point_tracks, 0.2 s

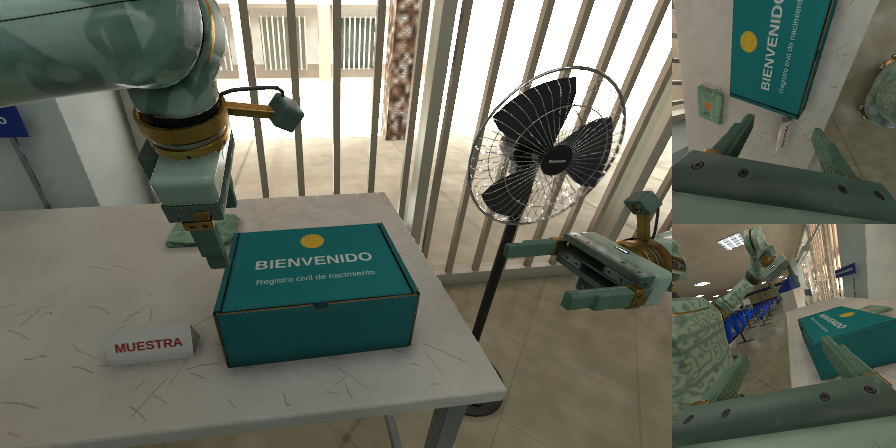R 264 62 405, -99 6 -11, -13 -43 89, 100. L -131 3 366, -5 64 76, 12 76 -64, 80. Base. Head -8 30. Camera 445, 0 -87 -50
0: (622.5, 264.0, 0.419)
1: (577.7, 301.6, 0.352)
2: (510.5, 247.8, 0.459)
10: (191.1, 137.8, 0.274)
11: (216.7, 261.6, 0.334)
12: (226.5, 195.3, 0.397)
base: (0.000, 0.000, 0.000)
head: (-0.140, 0.522)

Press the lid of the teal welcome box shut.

0: (638.2, 261.1, 0.411)
1: (597.0, 300.2, 0.342)
2: (522.0, 244.4, 0.452)
10: (191.1, 137.8, 0.274)
11: (216.7, 261.6, 0.334)
12: (226.4, 195.3, 0.397)
